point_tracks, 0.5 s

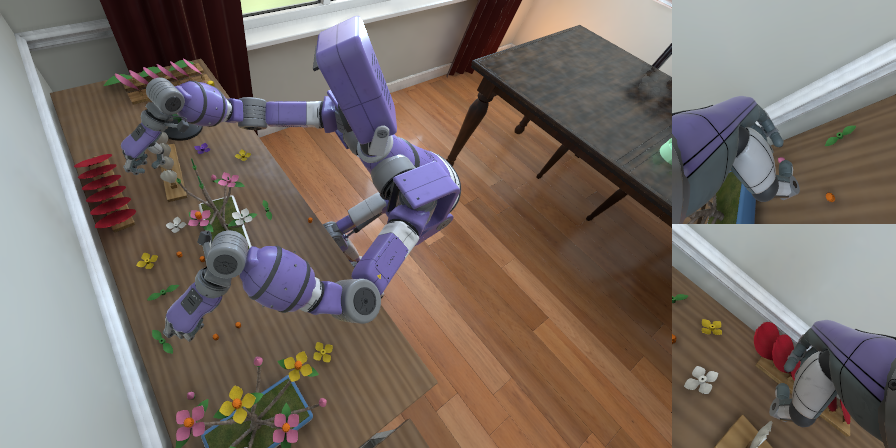R -528 -151 960, -15 58 80, -75 46 -47, 9, tips 17 30 106, 17 65 108, 6 43 74, -10 40 66. L -308 216 738, -14 58 80, 68 -53 50, 12, tips 18 -28 106, 17 -66 108, 7 -44 74, -10 -40 66. Base. Camera 923, 11 -55 -83
0: (134.3, 136.2, 0.864)
1: (153.3, 167.5, 0.967)
2: (142.9, 171.6, 0.953)
3: (0.017, 0.030, 0.106)
4: (0.017, 0.065, 0.108)
5: (0.006, 0.043, 0.074)
6: (-0.010, 0.040, 0.066)
10: (180.6, 300.2, 0.642)
11: (199.7, 317.4, 0.746)
12: (186.7, 327.3, 0.730)
13: (0.018, -0.028, 0.106)
14: (0.017, -0.066, 0.108)
15: (0.007, -0.044, 0.074)
16: (-0.010, -0.040, 0.066)
base: (0.000, 0.000, 0.000)

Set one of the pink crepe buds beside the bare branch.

0: (134.3, 136.3, 0.864)
1: (153.3, 167.6, 0.967)
2: (142.9, 171.6, 0.954)
4: (0.017, 0.064, 0.108)
6: (-0.010, 0.040, 0.065)
10: (180.3, 359.7, 0.649)
11: (197.2, 368.7, 0.752)
12: (187.9, 382.6, 0.733)
14: (0.017, -0.067, 0.108)
